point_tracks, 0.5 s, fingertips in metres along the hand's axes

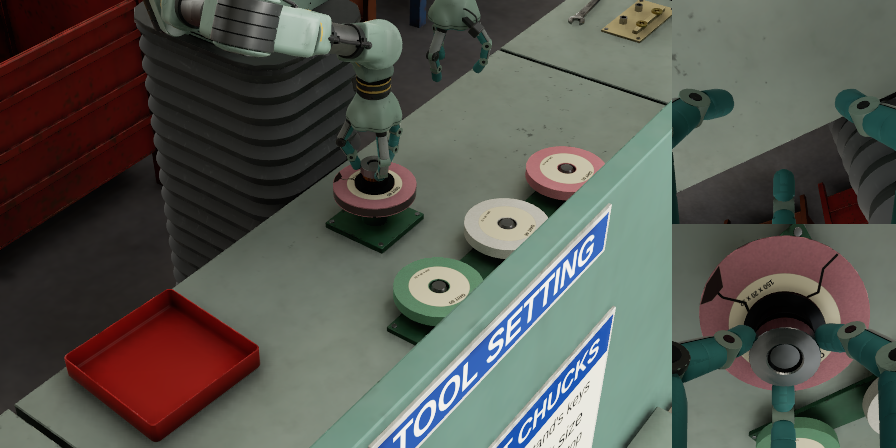R 68 -105 1929, 3 79 61, 97 12 -20, 45, tips 0 -31 146, 28 17 147, -25 14 146. L 220 -303 2070, 3 79 61, -63 49 -61, 80, tips 0 48 147, 41 -24 147, -41 -24 147. Base. Camera 1226, -3 -79 -61
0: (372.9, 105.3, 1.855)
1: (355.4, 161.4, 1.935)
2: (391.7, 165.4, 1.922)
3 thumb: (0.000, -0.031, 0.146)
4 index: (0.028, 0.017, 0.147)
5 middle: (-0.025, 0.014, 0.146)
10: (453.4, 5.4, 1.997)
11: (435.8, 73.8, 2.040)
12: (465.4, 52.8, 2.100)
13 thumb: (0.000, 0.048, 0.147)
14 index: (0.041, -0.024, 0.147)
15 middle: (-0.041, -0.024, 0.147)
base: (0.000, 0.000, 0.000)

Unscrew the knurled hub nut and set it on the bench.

0: (373.3, 104.2, 1.857)
1: (364.5, 150.8, 1.960)
2: (383.6, 174.4, 1.900)
3 thumb: (0.000, -0.038, 0.146)
4 index: (0.033, 0.018, 0.147)
5 middle: (-0.033, 0.020, 0.146)
10: (453.6, 5.1, 1.998)
11: (436.0, 73.5, 2.040)
12: (465.6, 52.6, 2.101)
